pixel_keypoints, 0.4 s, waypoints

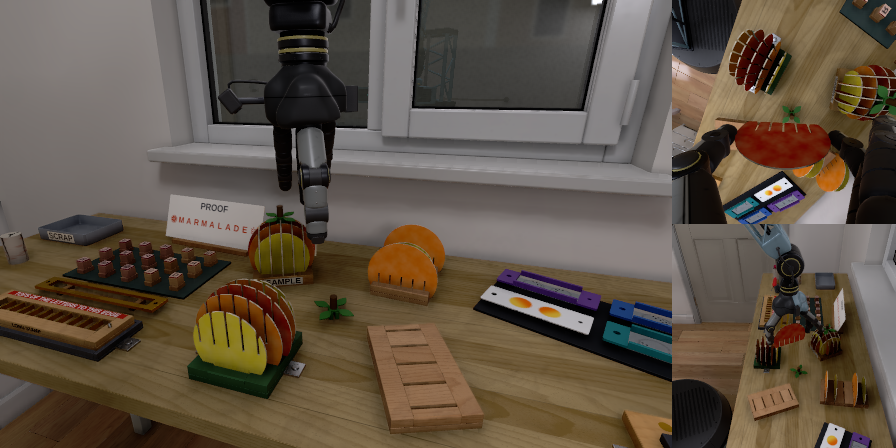R -34 -25 506, 2 94 34, -16 -33 93, 123, tips 0 -75 176, 30 116 164, 0 71 178, -30 112 167. Camera 344, 0 -94 -34

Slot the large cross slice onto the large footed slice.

R391369367371554377428496373t500504501i500500500m500495501r500500500
